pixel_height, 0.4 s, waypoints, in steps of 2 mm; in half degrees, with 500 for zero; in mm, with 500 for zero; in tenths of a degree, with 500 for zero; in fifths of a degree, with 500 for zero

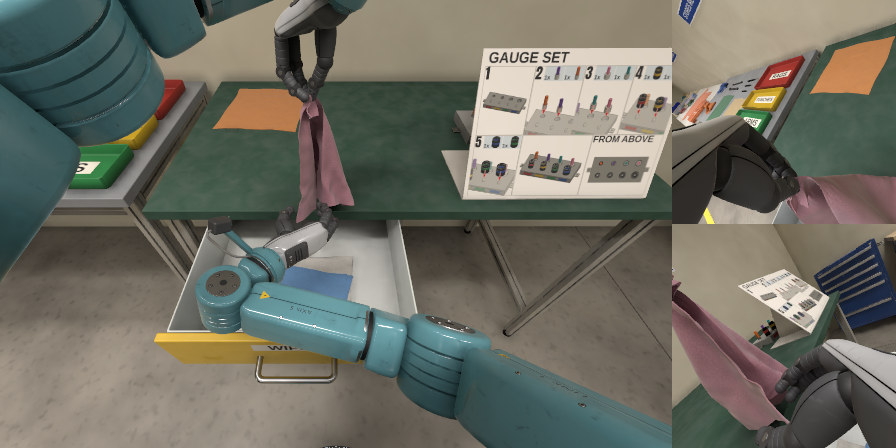R -58 389 375, -8 27 96, 100 0 9, 40, tips 15 19 124, 21 74 125, 4 74 125. L -39 193 432, 0 100 0, 86 0 -50, 0, tips 16 -46 122, 19 -57 125, 4 -49 122. Base. Head 0 49. Camera 1311, 0 75 66, 100 0 0

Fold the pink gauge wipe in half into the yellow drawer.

R304210461500500500490t500506501i500496500m500496500 Lt502479489i501519492m500502499
